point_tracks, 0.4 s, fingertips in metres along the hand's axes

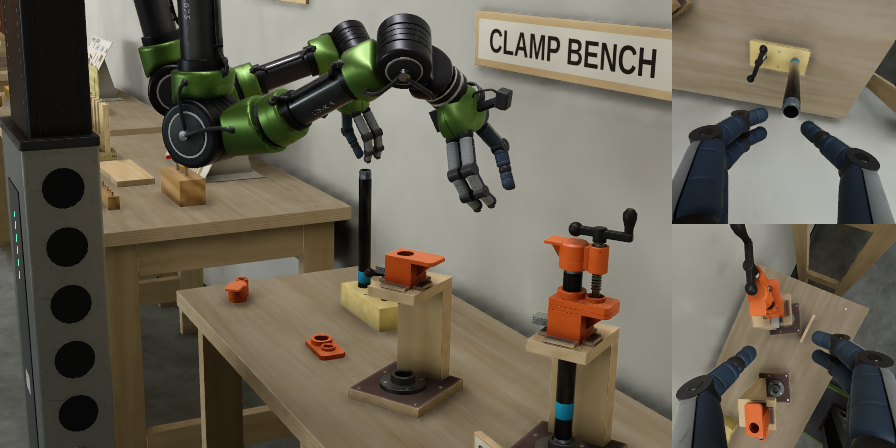R 219 -49 1424, 41 91 13, -56 36 -75, 61, tips 0 -40 146, 12 38 147, -12 38 147. L 59 -146 2080, 27 91 31, -47 -16 87, 36, tips 0 27 146, 12 -26 147, -12 -26 146. Base. Camera 736, 0 -97 -26
0: (459.4, 108.4, 1.408)
1: (505.9, 178.5, 1.454)
2: (479.9, 197.8, 1.393)
3 thumb: (0.000, -0.040, 0.146)
4 index: (0.012, 0.038, 0.147)
5 middle: (-0.012, 0.038, 0.147)
10: (348.5, 94.8, 2.043)
11: (357.3, 149.8, 2.105)
12: (370.9, 152.5, 2.056)
13 thumb: (0.000, 0.027, 0.146)
14 index: (0.012, -0.026, 0.147)
15 middle: (-0.012, -0.026, 0.146)
base: (0.000, 0.000, 0.000)

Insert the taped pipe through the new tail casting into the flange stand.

0: (459.4, 108.4, 1.408)
1: (505.9, 178.5, 1.454)
2: (479.8, 197.9, 1.393)
4 index: (0.012, 0.039, 0.147)
5 middle: (-0.012, 0.039, 0.147)
10: (352.4, 96.5, 2.051)
11: (357.9, 150.8, 2.116)
12: (370.0, 155.5, 2.067)
14 index: (0.012, -0.025, 0.147)
base: (0.000, 0.000, -0.001)
